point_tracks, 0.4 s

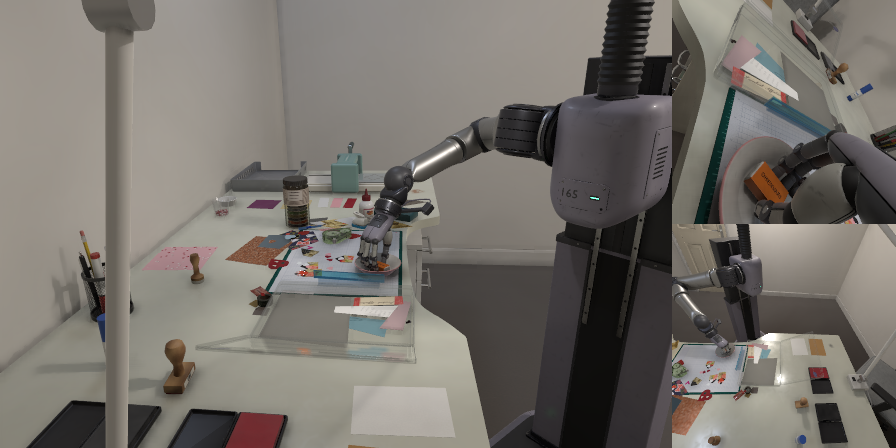R 99 93 1105, 4 94 34, -67 27 -69, 21, tips 12 21 104, 18 55 105, 3 54 105, -11 53 103. Camera 487, -4 -94 -34
0: (377.2, 213.9, 1.065)
1: (383.0, 259.9, 1.119)
2: (372.3, 265.7, 1.091)
3: (0.012, 0.021, 0.104)
4: (0.018, 0.055, 0.105)
5: (0.003, 0.054, 0.105)
6: (-0.011, 0.053, 0.103)

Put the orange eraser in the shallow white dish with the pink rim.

0: (373.3, 198.5, 1.034)
1: (381.4, 243.7, 1.100)
2: (367.1, 253.3, 1.058)
3: (0.012, 0.013, 0.104)
4: (0.018, 0.065, 0.105)
5: (0.003, 0.065, 0.105)
6: (-0.011, 0.065, 0.103)
